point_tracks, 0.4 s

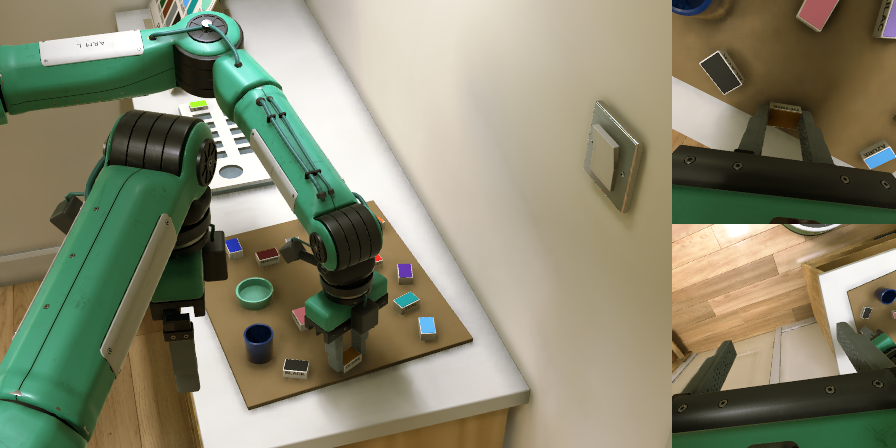R -144 107 911, 1 79 62, -13 -61 78, 110. L 16 179 1301, 1 78 62, 73 -43 53, 33. Camera 974, -1 -79 -62
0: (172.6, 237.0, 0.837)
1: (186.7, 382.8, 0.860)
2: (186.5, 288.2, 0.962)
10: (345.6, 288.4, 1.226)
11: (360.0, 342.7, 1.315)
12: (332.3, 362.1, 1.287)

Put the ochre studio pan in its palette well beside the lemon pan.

0: (172.4, 237.0, 0.837)
1: (186.6, 382.8, 0.860)
2: (186.4, 288.3, 0.962)
10: (343.6, 268.0, 1.217)
11: (356.4, 325.8, 1.303)
12: (332.9, 342.2, 1.279)
